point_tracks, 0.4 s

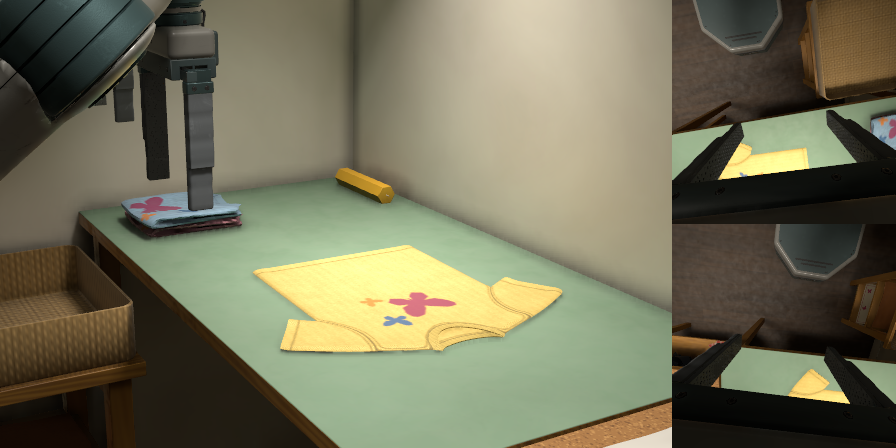R -168 -44 1078, 0 96 29, -46 -26 85, 128. L -312 -165 1404, 0 96 29, -46 -26 85, 128. Base. Camera 1332, 0 -96 -29
0: (172.0, 68.0, 1.043)
1: (201.0, 197.9, 1.015)
2: (155.7, 166.5, 1.141)
10: (103.6, 15.2, 1.369)
11: (95.4, 95.4, 1.467)
12: (124.2, 112.4, 1.341)
base: (0.000, 0.000, 0.000)

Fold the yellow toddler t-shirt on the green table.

0: (175.1, 69.2, 1.045)
1: (204.0, 198.9, 1.017)
2: (158.4, 167.6, 1.143)
10: (106.1, 16.4, 1.371)
11: (97.6, 96.4, 1.469)
12: (126.6, 113.4, 1.343)
base: (0.053, 0.004, 0.000)
